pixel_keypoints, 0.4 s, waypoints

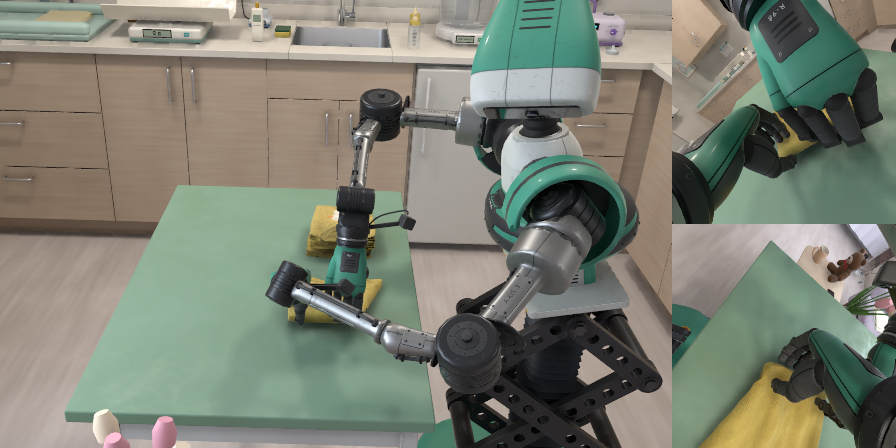R 35 169 1455, -2 73 69, -13 68 -72, 28, tips 15 25 124, 21 68 125, 4 68 125, -12 69 122, -28 71 109. L -69 171 1459, -2 72 69, -2 69 -72, 28, tips 15 -25 125, 21 -68 125, 4 -68 126, -12 -69 122, -27 -71 109. Base. Camera 850, 3 -89 -46

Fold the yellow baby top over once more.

R520548492519603490516631484t500499500i500501500m500501500r500501500l500501500 L463551491463632485465602490t500501500i500499500m500499500r500499500l500499500 B500500500
